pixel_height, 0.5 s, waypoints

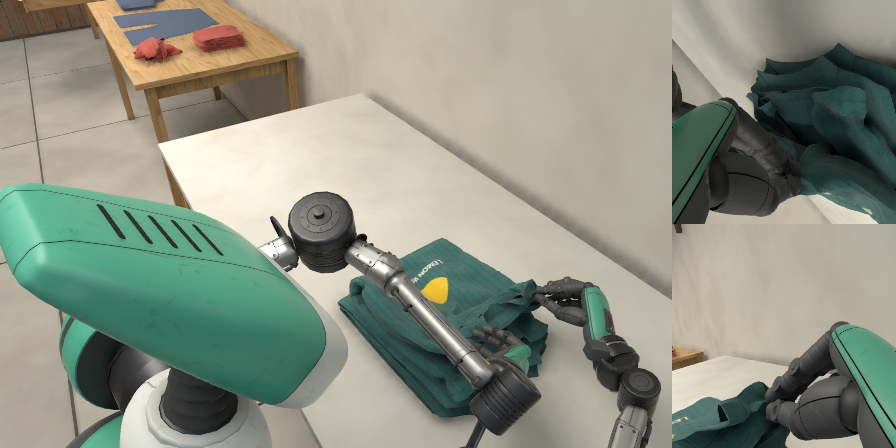R 345 661 656, -56 38 74, 50 -55 66, 0, tips 14 38 125, 21 50 125, 5 55 127, -13 47 122, -28 49 109. L 188 658 535, -35 31 89, -82 -55 -13, 0, tips 14 -40 125, 21 -52 126, 6 -44 123, -13 -47 121, -28 -49 109. Base. Camera 793, -2 60 80, 100 4 0

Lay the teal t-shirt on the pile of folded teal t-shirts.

R543301116493501495501t506539479i498479490m500486493r500500500l500500500 L469356120494498497500t506463480i498524489m498507497r500500500l500500500 B500500500
